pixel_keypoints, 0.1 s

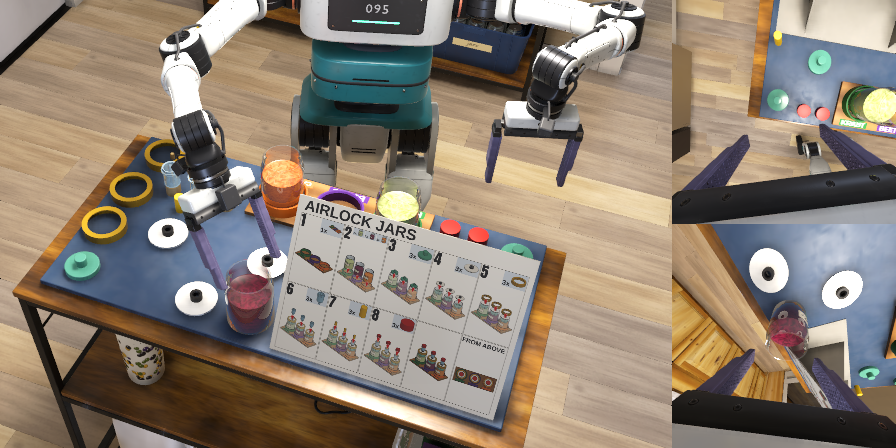R -156 75 1500, 31 88 35, 76 -45 47, 106. L 366 -92 1646, -4 68 73, -100 -5 -1, 128. Base. Camera 1318, 4 -68 -73

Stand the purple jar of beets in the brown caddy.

R388482508 L699357500 B500500500
